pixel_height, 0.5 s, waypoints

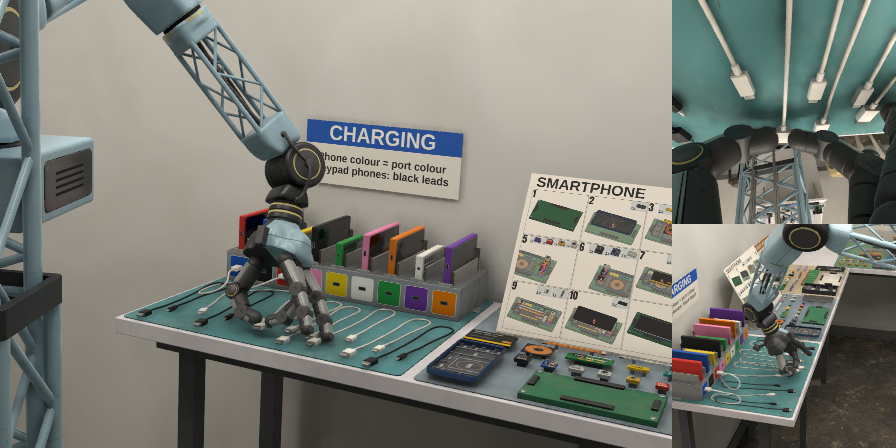R -97 476 1489, -14 88 -45, 87 -11 -47, 8, tips 0 -18 158, 30 106 171, 0 14 160, -30 102 174. Camera 495, 1 20 98, 100 -5 0

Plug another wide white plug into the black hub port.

R263315034493500504492t500504498i500491505m500495497r500496501
